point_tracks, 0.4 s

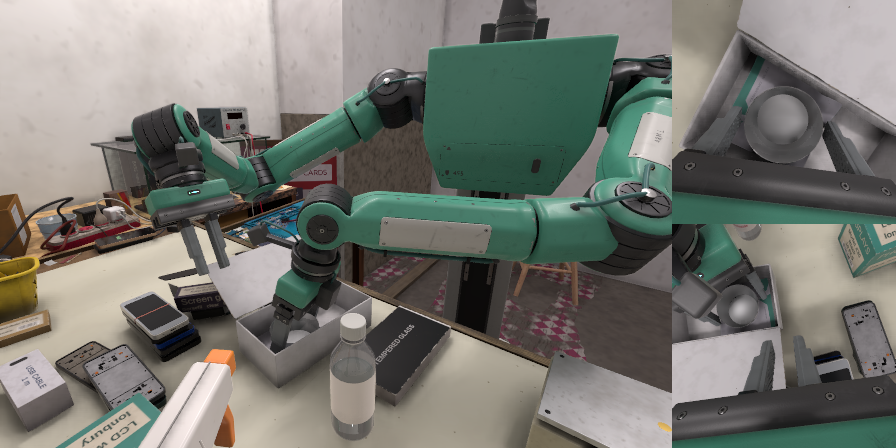R -186 60 506, 33 94 0, -72 25 -65, 22. L -64 168 540, -25 86 45, 44 -32 84, 90. Camera 376, -2 -94 -35
0: (185.4, 187.4, 0.506)
1: (224.3, 258.3, 0.520)
2: (197.9, 267.3, 0.493)
10: (311.3, 267.9, 0.485)
11: (312.0, 309.1, 0.586)
12: (274.7, 349.0, 0.493)

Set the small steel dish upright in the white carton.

0: (185.8, 187.6, 0.507)
1: (224.7, 258.4, 0.520)
2: (198.3, 267.4, 0.493)
10: (325.8, 232.5, 0.474)
11: (311.1, 287.1, 0.554)
12: (291.9, 309.6, 0.491)
